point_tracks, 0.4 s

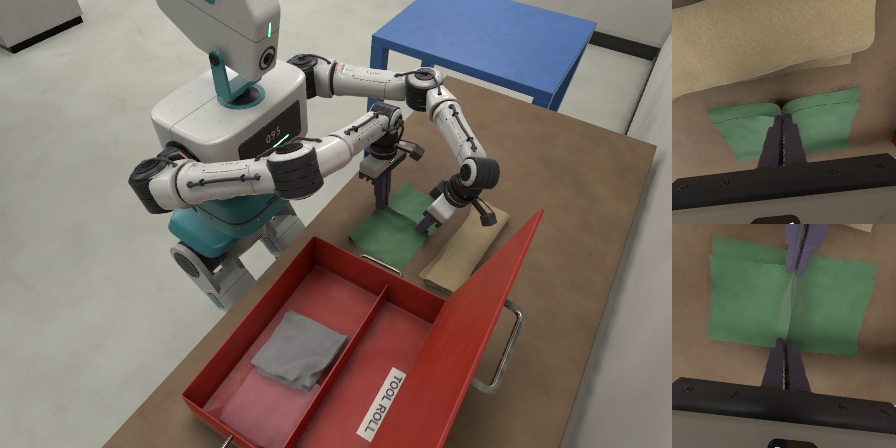R 119 -55 1187, 5 68 73, -65 58 -50, 4. L 214 6 1135, -28 41 86, -65 58 -49, 3. Base. Camera 904, 1 -65 -76
0: (382.1, 166.2, 1.100)
1: (383.7, 199.4, 1.193)
2: (378.2, 204.5, 1.181)
10: (444.8, 203.7, 1.031)
11: (418.4, 228.3, 1.129)
12: (423.7, 222.8, 1.141)
base: (0.000, 0.000, 0.000)

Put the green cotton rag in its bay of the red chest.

0: (383.5, 153.2, 1.070)
1: (385.0, 188.3, 1.163)
2: (379.5, 193.4, 1.152)
10: (448.4, 191.3, 1.002)
11: (421.0, 217.8, 1.100)
12: (426.2, 212.3, 1.111)
